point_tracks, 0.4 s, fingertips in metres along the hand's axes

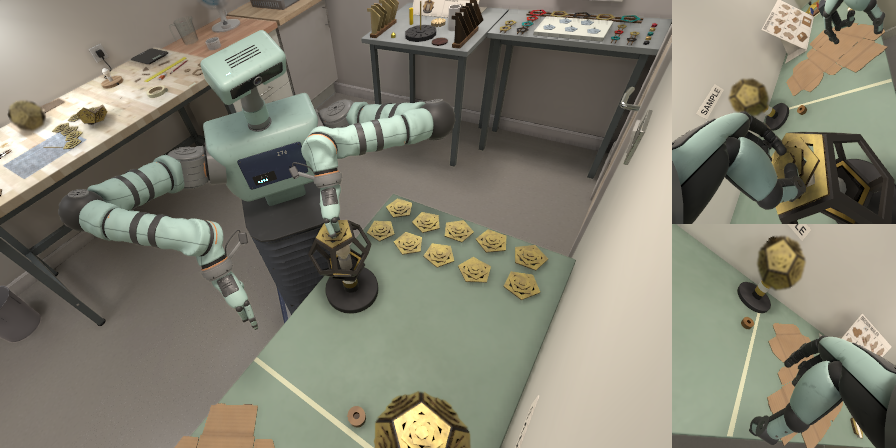R -196 200 841, 17 67 73, 46 60 -66, 47, tips 13 -1 103, 13 80 103, 5 37 63. L -5 17 897, 16 67 72, -13 -71 69, 8, tips 16 -25 90, 15 -52 91, 5 -38 53. Base. Camera 927, -16 -67 -73
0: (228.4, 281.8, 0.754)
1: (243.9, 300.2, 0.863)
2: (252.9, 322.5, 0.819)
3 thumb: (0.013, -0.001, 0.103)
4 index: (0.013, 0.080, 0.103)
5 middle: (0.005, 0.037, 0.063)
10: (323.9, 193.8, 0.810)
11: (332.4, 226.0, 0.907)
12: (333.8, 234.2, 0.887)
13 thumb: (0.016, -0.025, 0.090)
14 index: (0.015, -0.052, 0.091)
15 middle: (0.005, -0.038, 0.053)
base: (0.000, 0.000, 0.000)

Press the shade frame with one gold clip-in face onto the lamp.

0: (228.6, 282.2, 0.754)
1: (244.0, 300.5, 0.863)
2: (253.1, 322.9, 0.819)
3 thumb: (0.012, -0.001, 0.103)
10: (327.6, 195.9, 0.812)
11: (335.9, 228.7, 0.906)
12: (336.9, 234.7, 0.892)
13 thumb: (0.015, -0.030, 0.088)
14 index: (0.016, -0.046, 0.088)
15 middle: (0.005, -0.038, 0.054)
